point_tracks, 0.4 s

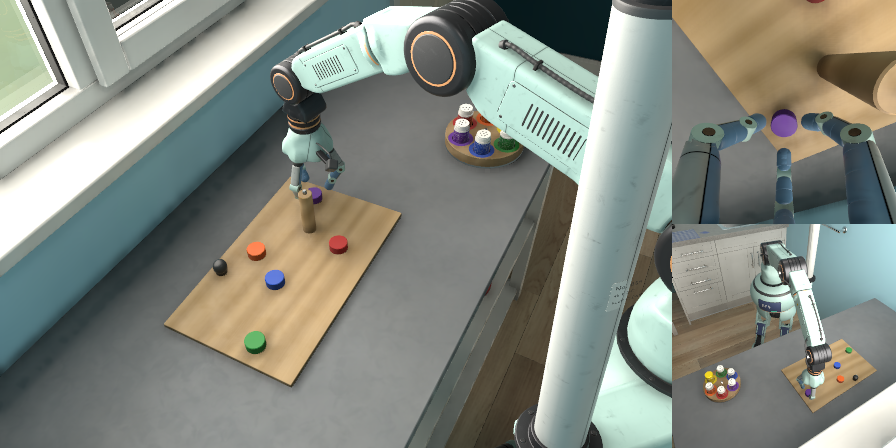R -47 -78 1199, 6 68 73, -100 6 3, 46, tips 0 -31 146, 27 15 146, -27 15 146. Base. Camera 854, -6 -69 -72
0: (305.6, 136.7, 1.111)
1: (327.9, 182.8, 1.198)
2: (295.3, 184.9, 1.200)
3: (0.000, -0.031, 0.146)
4: (0.027, 0.015, 0.146)
5: (-0.027, 0.015, 0.146)
base: (0.000, 0.000, 0.000)

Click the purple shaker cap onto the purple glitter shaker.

0: (306.7, 146.6, 1.128)
1: (328.6, 191.4, 1.215)
2: (296.2, 193.4, 1.217)
4: (0.027, 0.016, 0.146)
